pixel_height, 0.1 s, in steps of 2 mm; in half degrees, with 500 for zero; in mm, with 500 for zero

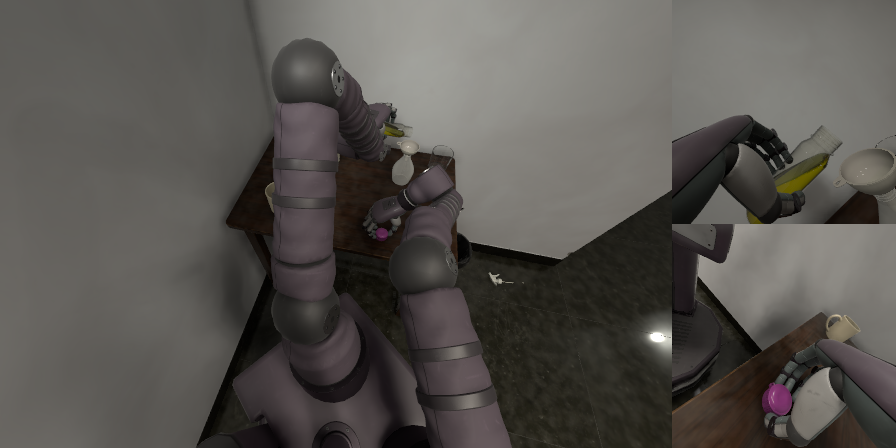R 149 742 463, 0 100 0, -100 0 -6, 35, tips 15 15 140, 21 65 141, 4 64 141, -12 58 136, -27 60 120. L 175 562 775, 39 73 56, -35 68 -64, 37, tips 16 -13 140, 21 -65 141, 4 -64 141, -12 -62 136, -28 -59 121. Camera 1431, 0 83 56, 100 0 0

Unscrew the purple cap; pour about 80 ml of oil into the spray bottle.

R380233344500500500517t500490500i499513499m500512500r500514500l500517500 L387127433504500504485t501463491i499521493m500512496r501505499l500500500
